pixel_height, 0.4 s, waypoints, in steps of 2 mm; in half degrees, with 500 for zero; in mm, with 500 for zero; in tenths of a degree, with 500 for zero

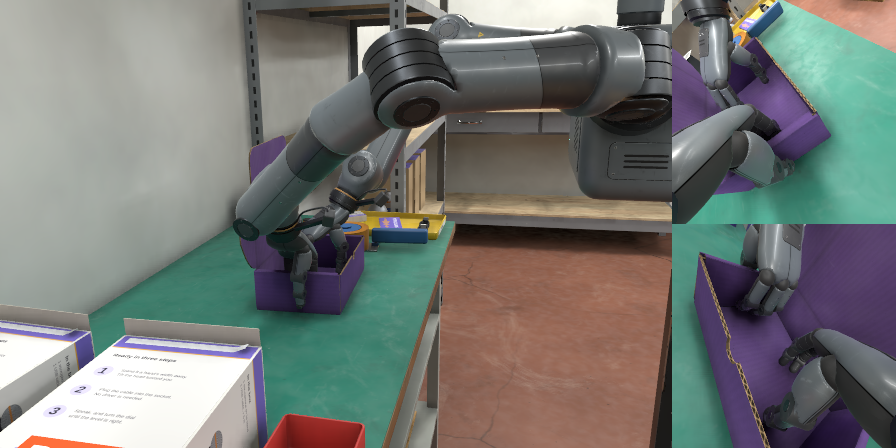R -40 418 1158, 0 100 0, -91 0 -41, 60, tips 17 8 123, 27 85 125, 6 85 124, -16 85 121. L -73 413 1002, -4 98 -20, -20 -20 -96, 7, tips 17 -40 123, 25 -63 124, 6 -64 123, -14 -64 121. Base. Camera 1199, -1 27 96, 100 3 0

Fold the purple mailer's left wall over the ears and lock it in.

R321271391500500500501t500500500i500499500m500500500r500500500 L301300392500500500503t500501500i500499500m500498500r500498500 B500500500
